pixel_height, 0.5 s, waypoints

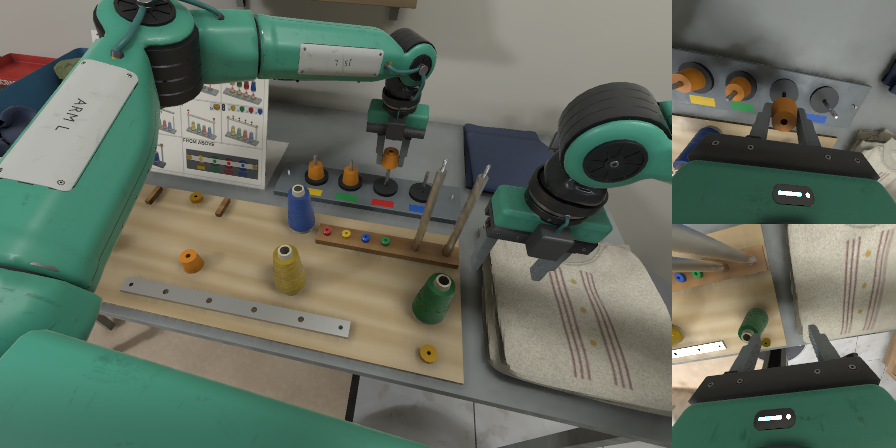R 242 371 238, 0 100 -1, 97 0 -22, 70. L 122 433 545, 0 100 0, 98 0 -21, 35. Base. Head 15 50. Camera 537, 1 77 64, 100 -1 0

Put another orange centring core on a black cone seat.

R506264166 L386174059500500500465 B500500500 E499500
